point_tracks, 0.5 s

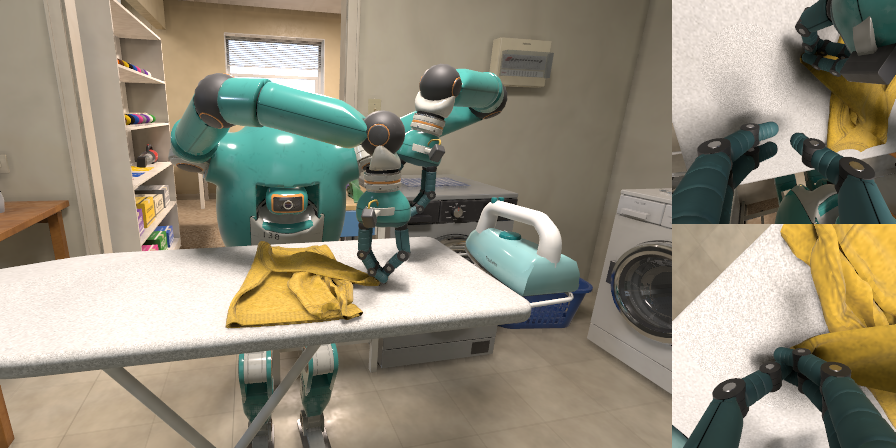R 83 85 652, 5 96 26, -93 -5 35, 0, tips 0 1 143, 12 -2 144, -12 4 147. L 129 -33 738, -26 94 23, -95 -21 -22, 12, tips 0 15 145, 12 -14 146, -12 -14 146. Camera 1165, 2 -96 -28
0: (381.9, 204.3, 0.621)
1: (388.5, 272.5, 0.649)
2: (377.2, 271.4, 0.656)
3: (0.000, 0.001, 0.143)
4: (0.012, -0.002, 0.144)
5: (-0.012, 0.004, 0.147)
10: (419.6, 146.0, 0.710)
11: (393.1, 204.5, 0.734)
12: (408.0, 208.0, 0.741)
13: (0.000, 0.015, 0.145)
14: (0.012, -0.014, 0.146)
15: (-0.012, -0.014, 0.146)

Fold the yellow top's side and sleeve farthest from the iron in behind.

0: (384.3, 207.5, 0.622)
1: (390.9, 275.4, 0.650)
2: (379.6, 274.2, 0.657)
3: (0.000, 0.017, 0.132)
4: (0.012, -0.012, 0.137)
5: (-0.012, -0.013, 0.137)
10: (419.7, 146.1, 0.710)
11: (390.7, 203.9, 0.733)
12: (410.4, 208.7, 0.742)
13: (0.000, 0.021, 0.145)
14: (0.012, -0.020, 0.146)
15: (-0.012, -0.020, 0.146)
